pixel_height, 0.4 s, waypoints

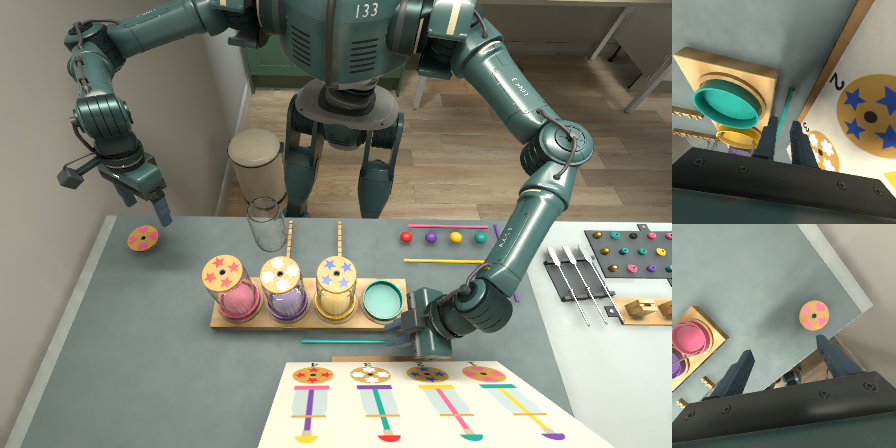R -366 562 385, -8 98 -15, -88 0 48, 86. L 122 659 165, -50 87 1, -1 0 -100, 19. Base. Camera 726, 2 84 53, 100 -2 0

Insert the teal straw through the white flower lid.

R146209164 L389341028500500500500 B500500500
